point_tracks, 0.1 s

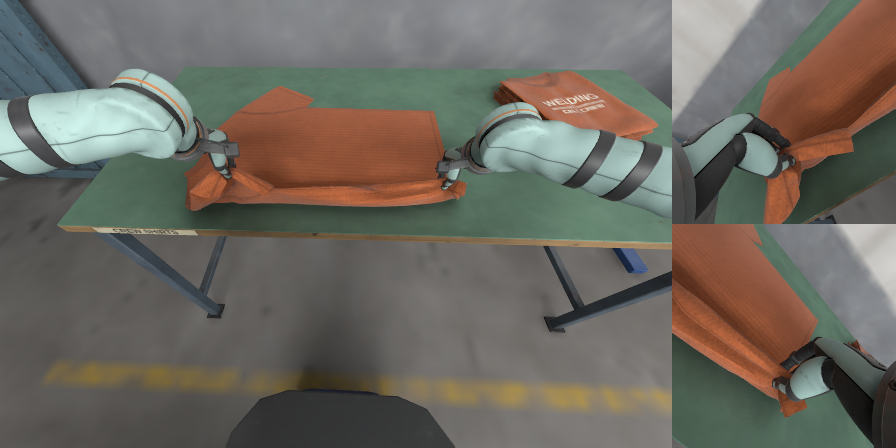R 234 -83 552, 1 63 78, 5 -78 63, 0, tips 13 38 102, 17 48 105, 1 46 104. L -203 -96 485, 1 58 81, 8 81 -58, 0, tips 12 -37 102, 18 -45 105, 2 -45 103. Base. Head 3 42. Camera 474, -1 -57 -82
0: (465.1, 134.7, 0.459)
1: (444.5, 187.8, 0.546)
2: (442.5, 181.5, 0.558)
3: (0.013, 0.038, 0.102)
4: (0.017, 0.048, 0.105)
5: (0.001, 0.046, 0.104)
10: (199.8, 113.2, 0.388)
11: (226.9, 175.9, 0.479)
12: (228.6, 168.6, 0.491)
13: (0.012, -0.037, 0.102)
14: (0.018, -0.045, 0.105)
15: (0.002, -0.045, 0.103)
base: (0.000, 0.000, 0.000)
head: (0.050, 0.734)

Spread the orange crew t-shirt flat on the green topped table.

0: (464.8, 129.5, 0.462)
1: (444.6, 183.6, 0.548)
2: (442.6, 177.4, 0.561)
3: (0.018, 0.070, 0.080)
4: (0.016, 0.022, 0.090)
5: (0.005, 0.035, 0.098)
10: (201.3, 99.0, 0.390)
11: (227.9, 163.8, 0.482)
12: (229.9, 156.7, 0.494)
13: (0.019, -0.070, 0.080)
14: (0.016, -0.020, 0.090)
15: (0.004, -0.035, 0.098)
